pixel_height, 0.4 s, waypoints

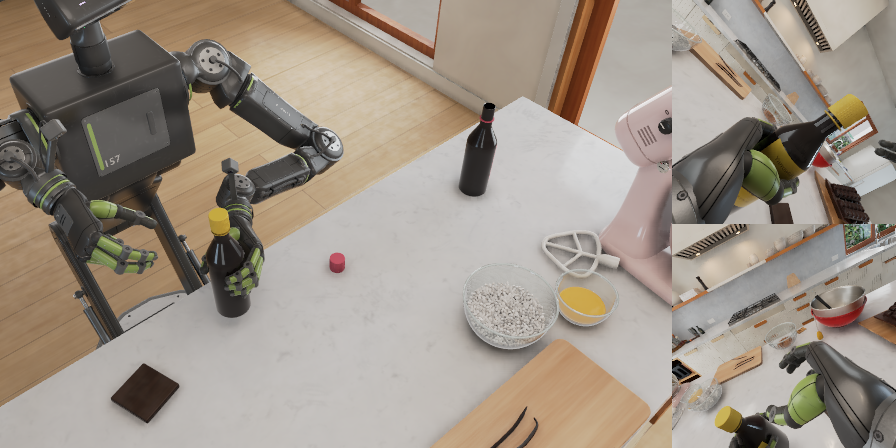R -282 738 686, 85 50 15, 16 1 -99, 58, tips 15 10 124, 24 83 125, 6 83 125, -10 40 66, -22 39 60. L -195 880 737, -48 0 -88, -88 0 48, 37, tips 15 -19 123, 22 -72 124, 5 -69 125, -12 -74 122, -26 -87 109. Camera 1044, 1 71 70, 100 -1 0

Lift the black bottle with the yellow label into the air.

R145240305500500500501t500499500i500500500m500500500r500500500l500500500 L179303166500500500485t506453482i498529491m500516494r500509498l500502501
